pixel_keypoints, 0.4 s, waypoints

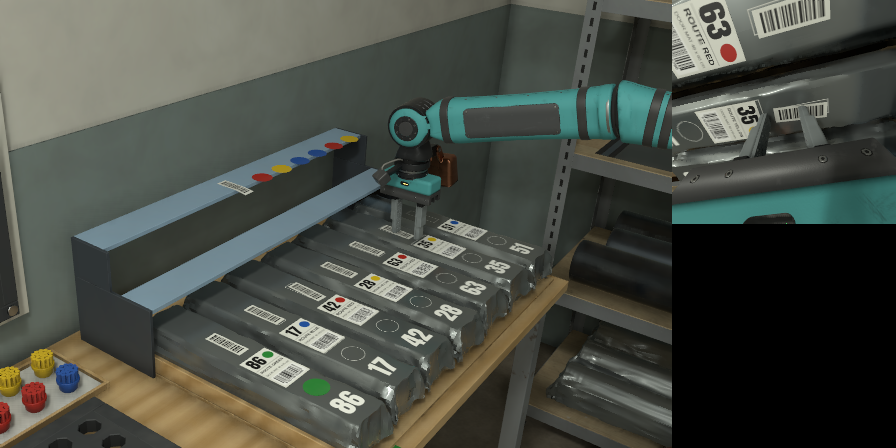R 144 11 1616, -3 91 41, -82 -26 51, 40. Camera 782, 5 -90 -43

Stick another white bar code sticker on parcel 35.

R566401463562490475541473469
